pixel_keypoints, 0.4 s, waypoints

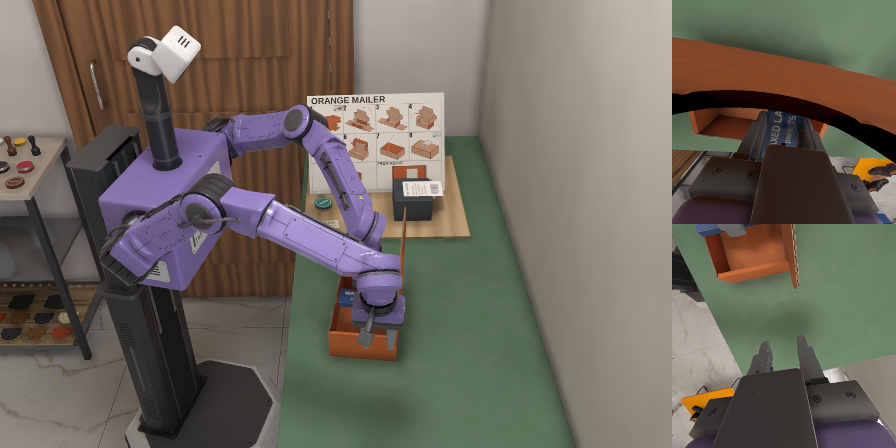R 85 232 1337, 5 69 72, 99 6 -12, 37. L 69 171 1561, 2 79 61, -15 60 -78, 46. Base. Camera 2000, -3 -80 -60

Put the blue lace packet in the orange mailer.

R541618500 L530566495528639496531613493 B500500500
